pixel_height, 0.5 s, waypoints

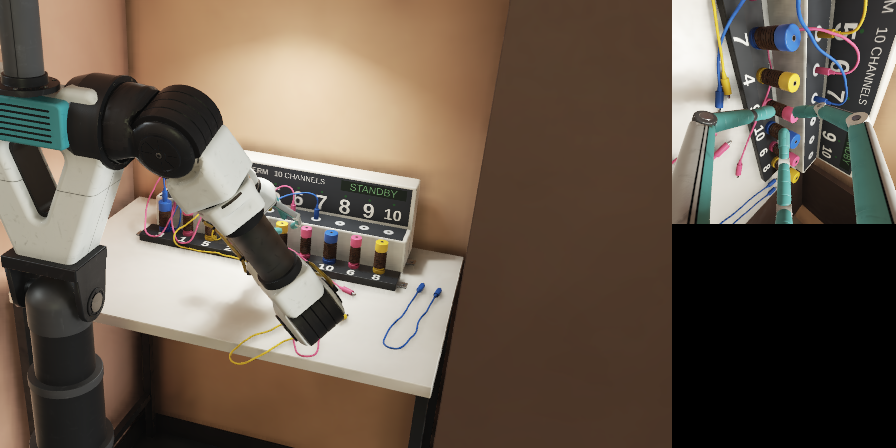R -63 735 1536, 36 68 64, 65 -68 34, 26, tips 0 -20 199, 16 10 199, -17 10 199. Base. Camera 864, 3 43 90, 100 -8 0

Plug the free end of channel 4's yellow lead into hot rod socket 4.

R262233113403430479501t500500500i500500500m501500500
